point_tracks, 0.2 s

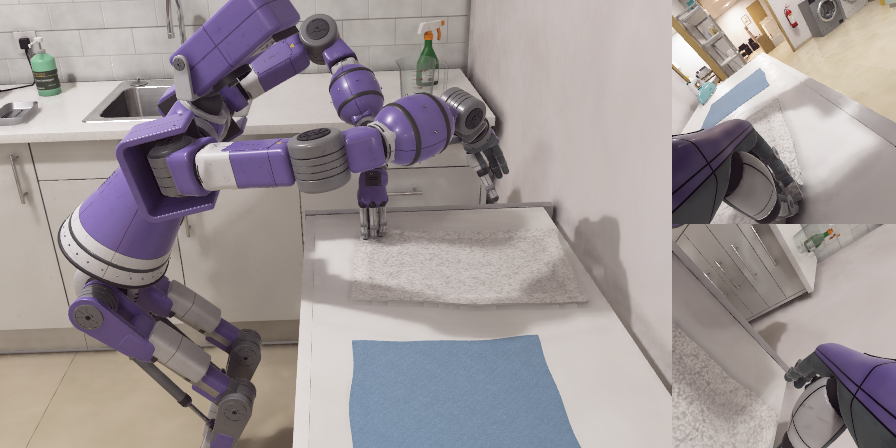R 321 -79 1385, 45 84 29, 19 -41 89, 96, tips 15 -12 123, 21 106 124, 4 106 125, -13 107 122. L 71 19 1510, 3 93 37, 2 -37 93, 5, tips 14 -35 125, 21 -57 126, 4 -53 126, -13 -48 122. Camera 712, -3 -89 -45
0: (469.2, 132.3, 1.350)
1: (493.0, 194.8, 1.333)
2: (492.1, 174.2, 1.437)
3: (0.015, -0.012, 0.123)
4: (0.021, 0.106, 0.124)
5: (0.004, 0.106, 0.125)
6: (-0.013, 0.107, 0.122)
10: (366.3, 180.1, 1.465)
11: (366.9, 229.2, 1.521)
12: (367.2, 233.6, 1.498)
13: (0.014, -0.035, 0.125)
14: (0.021, -0.057, 0.126)
15: (0.004, -0.053, 0.126)
16: (-0.013, -0.048, 0.122)

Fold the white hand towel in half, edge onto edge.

0: (469.4, 132.4, 1.350)
1: (493.2, 194.9, 1.333)
2: (492.2, 174.3, 1.437)
10: (366.3, 181.3, 1.467)
11: (366.8, 230.7, 1.521)
12: (367.0, 234.2, 1.503)
13: (0.016, -0.049, 0.120)
14: (0.021, -0.049, 0.123)
15: (0.004, -0.048, 0.124)
16: (-0.012, -0.047, 0.122)
